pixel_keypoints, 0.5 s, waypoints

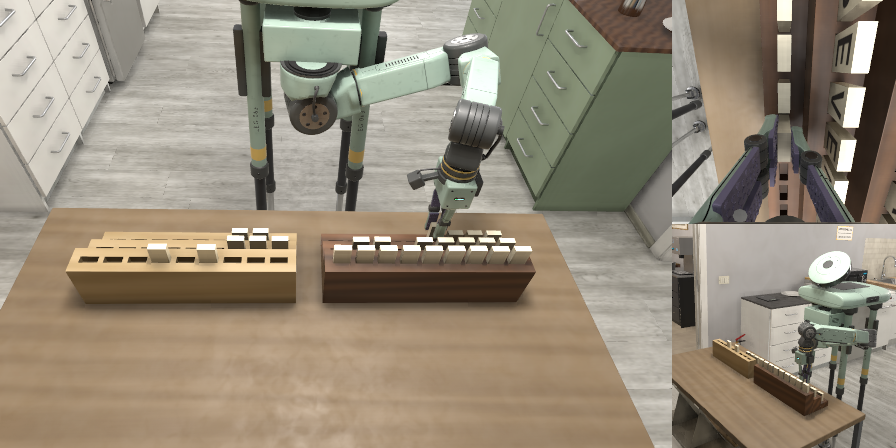R 204 6 906, -7 67 74, 5 74 -67, 11. Base. Camera 742, 7 -67 -74

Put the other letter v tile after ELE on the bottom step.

R614445512598505507600516515 B500500500
